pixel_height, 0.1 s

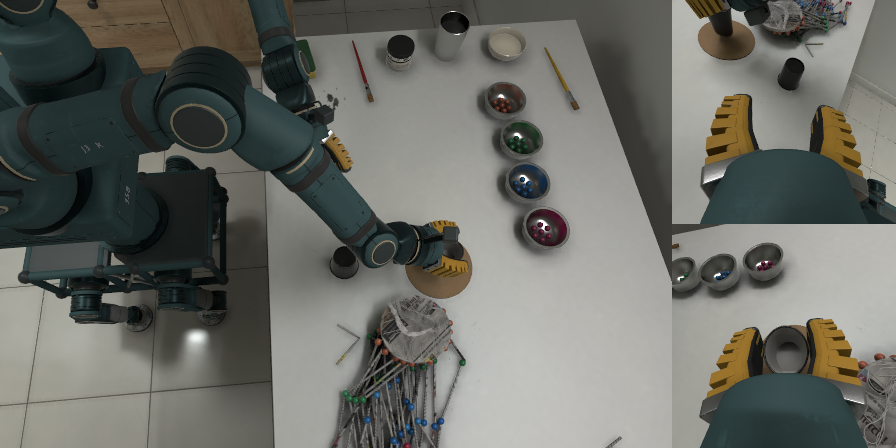R 221 809 276, 82 56 12, 14 0 -99, 48. L -19 766 408, 34 56 -75, -88 -8 -46, 61. Camera 896, 0 93 37, 100 -1 0

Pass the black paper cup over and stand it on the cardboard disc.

R453248087500500500497 L322184116504504492499
